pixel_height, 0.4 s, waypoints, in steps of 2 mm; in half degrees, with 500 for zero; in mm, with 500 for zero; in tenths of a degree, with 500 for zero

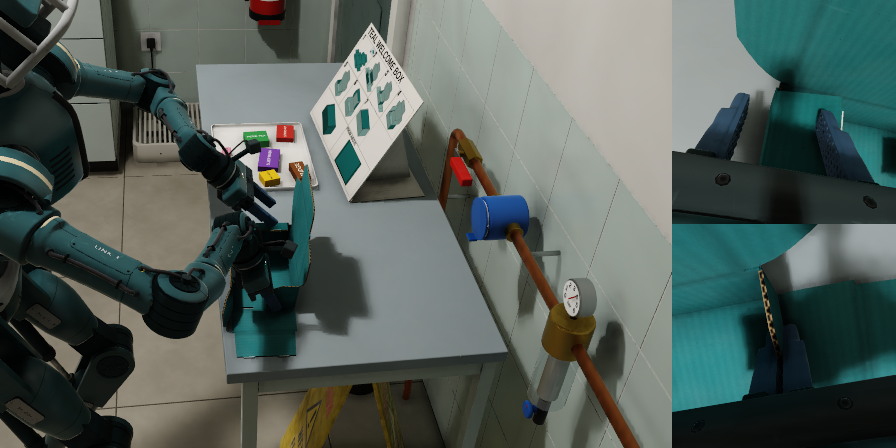R -37 1151 1242, 39 92 7, 16 0 -99, 2. L -60 1068 1436, 70 71 8, 12 0 -99, 60. Base. Camera 1948, 5 60 80, 100 -7 0

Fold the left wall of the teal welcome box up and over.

R272308392499499503498 L269223425499500501488 B500500500
